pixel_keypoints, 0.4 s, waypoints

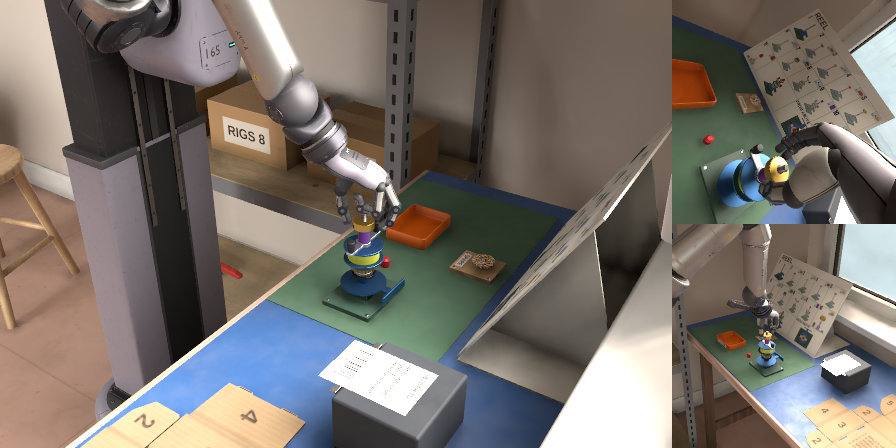R 41 -7 1037, 1 85 52, 98 10 -18, 37, tips 12 14 104, 20 64 105, 6 64 105, -8 34 55. Base. Camera 652, -1 -86 -51

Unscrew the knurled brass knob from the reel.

R528375498518478515537508477t500500500i500501500m500500500r500500500 B500500500
